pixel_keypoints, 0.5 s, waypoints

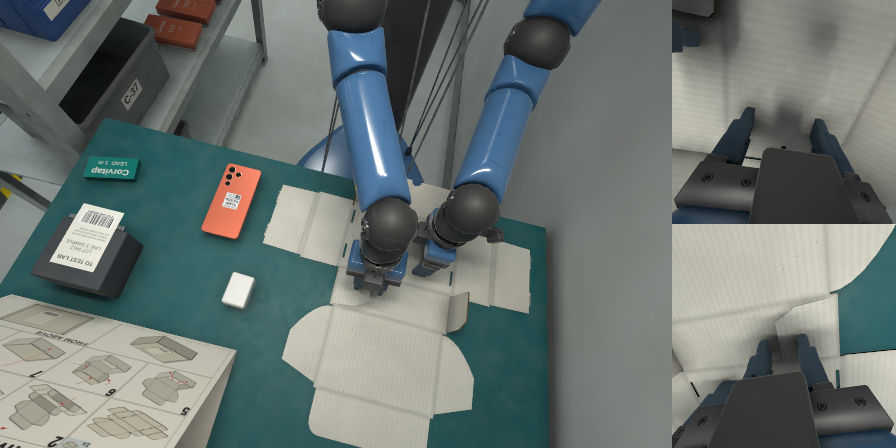R 66 118 678, -4 53 85, -97 -22 9, 34. L 182 63 724, -10 38 92, 24 -89 39, 70. Base. Camera 687, 10 -38 -92

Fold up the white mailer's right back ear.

R520550426526596440501587438 L605516518586518514581573518 B500500500
